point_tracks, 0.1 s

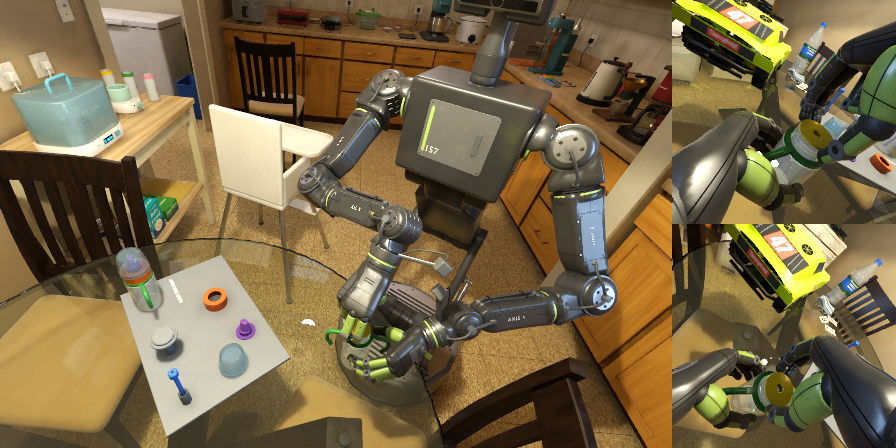R 49 208 646, -12 76 64, -56 48 -68, 42, tips 15 16 125, 24 73 125, 6 73 125, -10 43 56, -22 41 51. L 51 261 688, -87 6 49, 37 -57 74, 53, tips 16 -13 124, 21 -81 125, 5 -81 125, -12 -78 122, -28 -76 109. Base. Camera 693, 8 -77 -64
0: (370.8, 288.7, 0.570)
1: (367.1, 316.1, 0.667)
2: (351.4, 337.5, 0.625)
3: (0.015, 0.016, 0.125)
4: (0.024, 0.073, 0.125)
5: (0.006, 0.073, 0.125)
6: (-0.010, 0.043, 0.056)
7: (-0.022, 0.041, 0.051)
10: (414.5, 352.6, 0.630)
11: (364.0, 331.1, 0.715)
12: (353.2, 360.1, 0.661)
13: (0.016, -0.013, 0.124)
14: (0.021, -0.081, 0.125)
15: (0.005, -0.081, 0.125)
16: (-0.012, -0.078, 0.122)
17: (-0.028, -0.076, 0.109)
base: (0.000, 0.000, 0.000)

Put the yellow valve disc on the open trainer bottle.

0: (370.6, 280.5, 0.556)
1: (369.3, 307.7, 0.657)
2: (349.4, 333.9, 0.607)
3: (0.015, 0.008, 0.125)
4: (0.024, 0.084, 0.125)
5: (0.006, 0.083, 0.125)
6: (-0.010, 0.041, 0.060)
7: (-0.021, 0.041, 0.052)
10: (414.2, 353.0, 0.630)
11: (362.8, 334.2, 0.710)
12: (354.2, 357.3, 0.667)
13: (0.015, -0.039, 0.119)
14: (0.020, -0.066, 0.123)
15: (0.005, -0.073, 0.123)
16: (-0.012, -0.076, 0.121)
17: (-0.028, -0.077, 0.109)
